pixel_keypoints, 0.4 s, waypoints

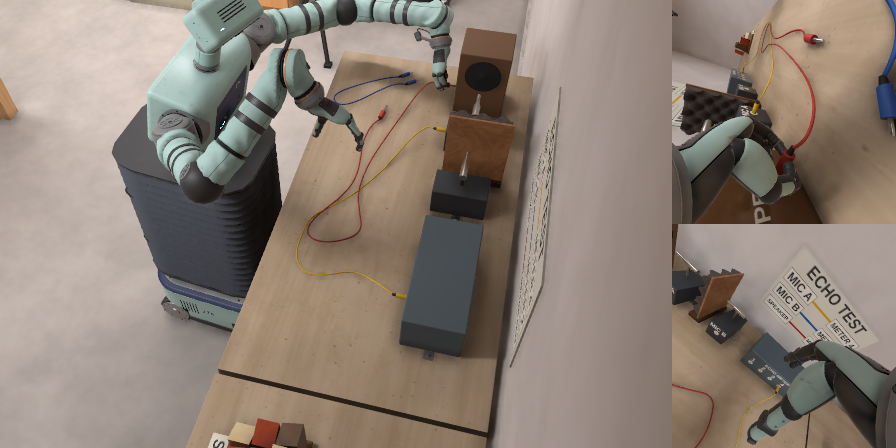R 4 -183 1463, 2 61 79, 94 25 -22, 81, tips 13 -10 103, 18 89 104, 3 90 105. L 323 -408 2015, 38 64 67, 25 -77 58, 4, tips 15 -27 90, 16 -49 92, 6 -37 53. Base. Camera 1387, -3 -61 -79

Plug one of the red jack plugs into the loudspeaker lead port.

R499308500479364500523379500 L597246500609292498608297501t503481490i504518487m500500499 B500500500
